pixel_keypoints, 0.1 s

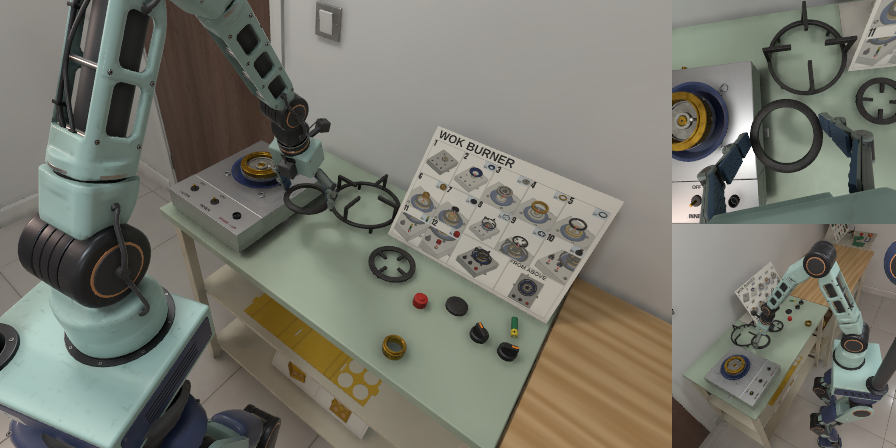R -66 -73 971, 10 49 87, 88 37 -31, 113. Base. Camera 739, 7 -73 -68

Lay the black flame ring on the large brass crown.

R450387524437422517481444530 B500500500
